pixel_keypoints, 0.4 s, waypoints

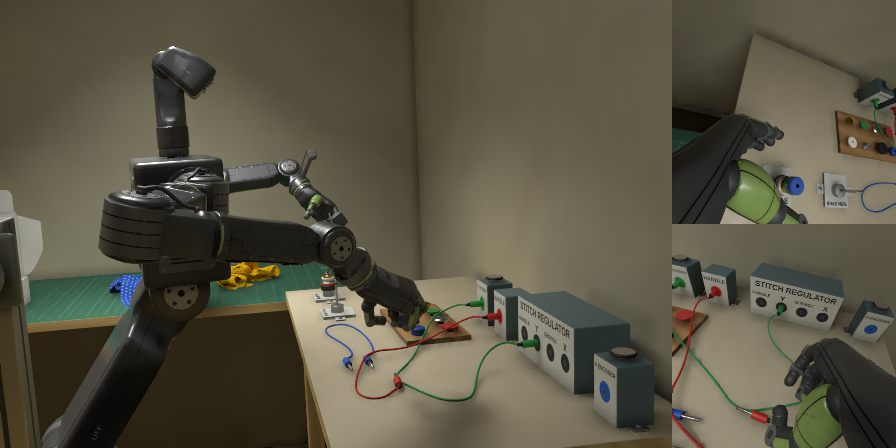R 99 175 1223, 3 82 58, 100 -6 4, 12, tips 18 27 107, 17 67 108, 6 43 74, -10 41 66, -21 39 59. L -29 0 1962, 6 62 -78, -86 -37 -36, 96, tips 15 12 123, 21 -106 124, 4 -106 125, -13 -107 122, -28 -104 102. Base. Camera 471, -5 -99 -14

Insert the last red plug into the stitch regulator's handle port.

R558657517547732516568730515t500499500i500500500m500500500r500500500l499500500 L487460500
